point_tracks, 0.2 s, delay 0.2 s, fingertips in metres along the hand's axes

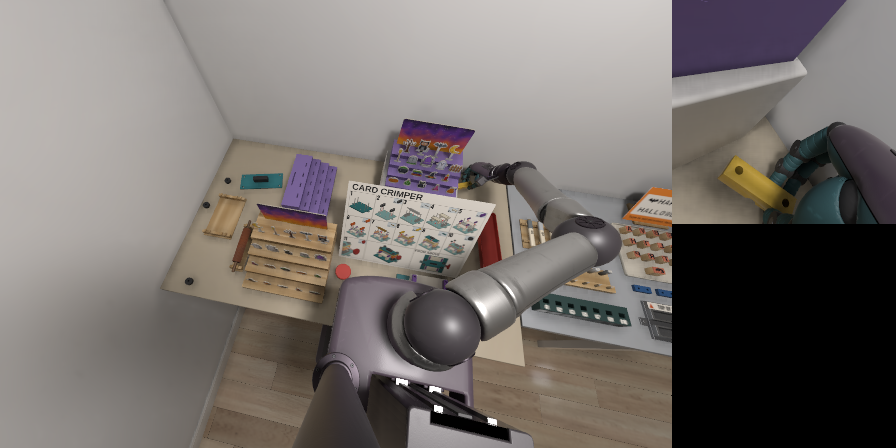R 530 -162 1008, 0 43 90, -26 -87 41, 16, tips 15 31 124, 23 62 125, 6 62 125, -10 41 57, -22 41 51. Base. Camera 881, 0 -43 -90
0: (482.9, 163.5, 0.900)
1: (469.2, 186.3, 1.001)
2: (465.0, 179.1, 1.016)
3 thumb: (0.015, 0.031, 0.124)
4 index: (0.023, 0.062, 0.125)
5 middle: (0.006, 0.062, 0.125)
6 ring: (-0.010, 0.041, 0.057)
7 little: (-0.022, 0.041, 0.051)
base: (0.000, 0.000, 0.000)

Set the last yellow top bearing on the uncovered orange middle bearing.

0: (502.0, 140.6, 0.797)
1: (483.6, 167.0, 0.901)
2: (480.7, 162.5, 0.910)
3 thumb: (0.015, 0.043, 0.121)
4 index: (0.023, 0.057, 0.123)
5 middle: (0.005, 0.055, 0.122)
6 ring: (-0.010, 0.043, 0.056)
7 little: (-0.021, 0.041, 0.051)
